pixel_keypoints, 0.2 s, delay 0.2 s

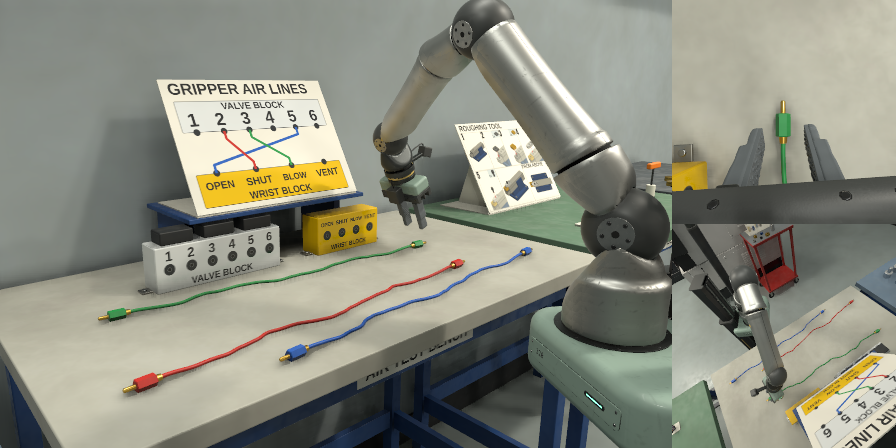R 188 -6 1335, 31 82 48, 66 18 -73, 36. Base. Camera 1262, 0 -97 -24

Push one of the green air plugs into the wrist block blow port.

R563439505568499504585507502 B500500500
